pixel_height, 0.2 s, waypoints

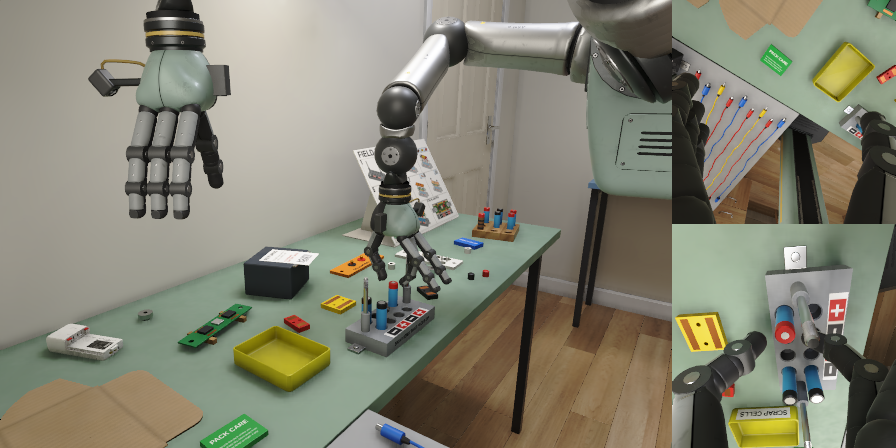R 107 341 841, 0 100 0, 79 0 -61, 29, tips 0 -24 145, 23 99 132, 0 22 146, -23 99 132. L -166 103 522, 1 100 0, 13 0 99, 126, tips 0 76 145, 23 -74 147, 0 -74 147, -23 -74 147. Base. Camera 428, 0 27 96, 100 1 0

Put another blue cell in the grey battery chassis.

R393256123500500500501t500499500i500503497m500500501r500503497 L190187324500500500500
